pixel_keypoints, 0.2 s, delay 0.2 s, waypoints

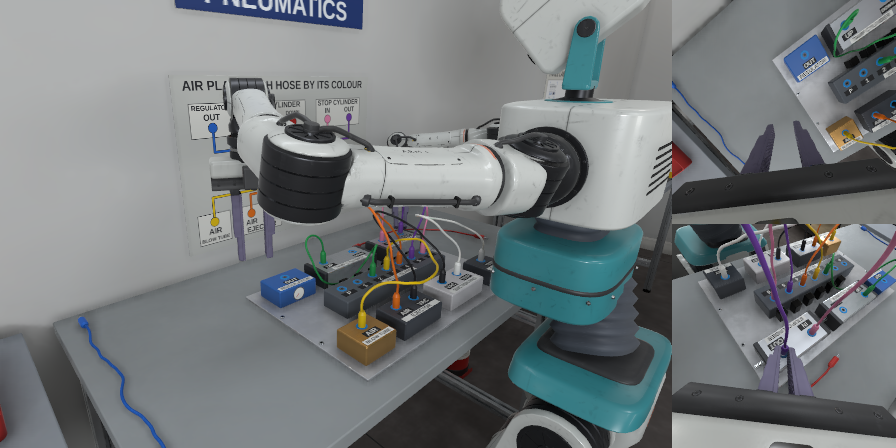R 185 0 1201, -3 94 -33, -100 -3 0, 13. L -143 48 739, -1 94 33, 96 -9 28, 36. Base. Camera 462, 1 -94 -33

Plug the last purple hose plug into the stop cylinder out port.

R562451504566508506559507506 L415440501 B499500500
